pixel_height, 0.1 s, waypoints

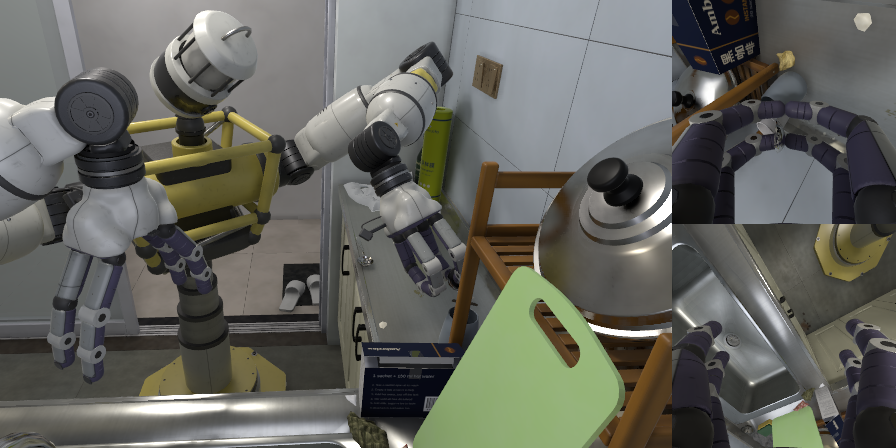R -298 486 599, 0 100 0, 44 0 90, 202, tips 29 -117 235, 29 116 235, -29 116 235, -29 -116 235. L 251 557 790, 48 74 -47, -7 56 82, 0, tips 29 13 210, 29 -10 210, -29 -13 211, -29 13 211. Camera 678, 2 46 89, 100 -3 0

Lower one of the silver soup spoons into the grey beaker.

R140313192i500500500m500500500r500500500 L447292114498501500501t500499499i500502499m500504498r500498498
